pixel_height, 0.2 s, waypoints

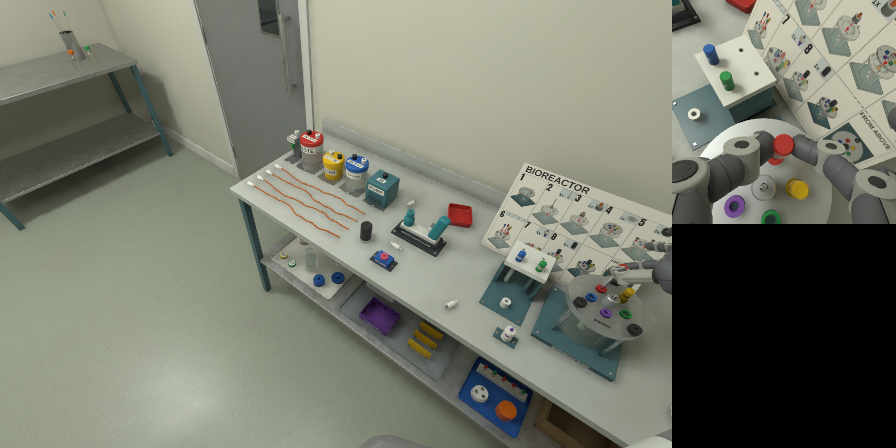R 685 634 471, -11 76 64, 96 -8 27, 10, tips 0 -19 174, 30 95 176, 0 15 176, -30 95 176. Base. Camera 879, 0 72 70, 100 0 0

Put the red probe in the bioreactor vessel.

R616276212500500500490t500530484i500500500m500456472r500500500
